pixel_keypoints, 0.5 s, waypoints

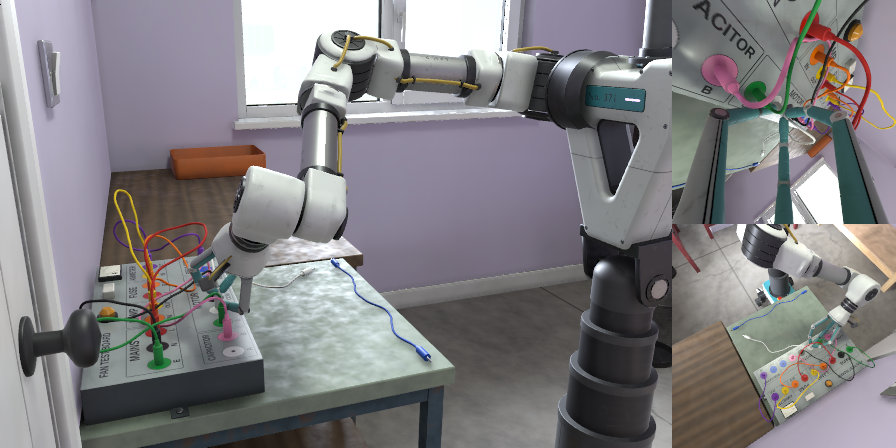R -193 113 969, -36 48 80, -42 -85 32, 11, tips 0 -20 200, 7 5 196, -7 4 196. Base. Camera 474, -1 -96 -29

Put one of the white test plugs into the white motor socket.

R403576505389630506384612503i485493494m517493493 B500500500
